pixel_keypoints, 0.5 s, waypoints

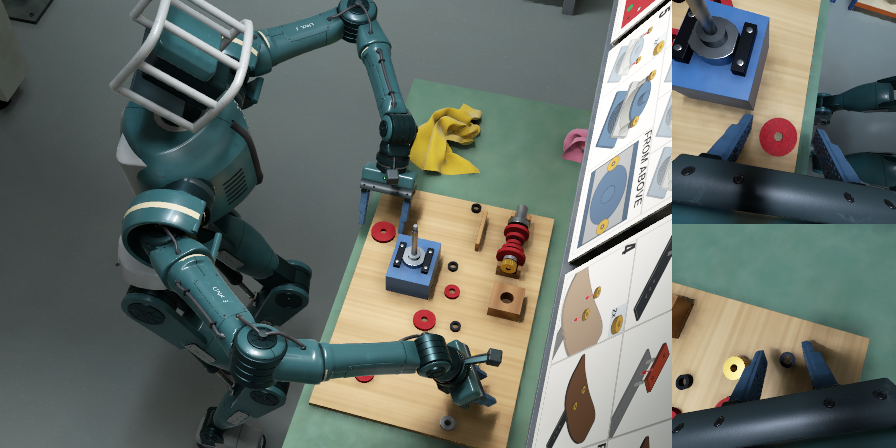R 278 308 1759, 56 39 73, 22 78 -59, 45. L 98 -3 1997, -14 92 37, -95 -23 20, 75. Base. Camera 2521, -4 -59 -80

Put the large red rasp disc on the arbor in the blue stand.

R617716500 L554422504525494503565507504 B500500500
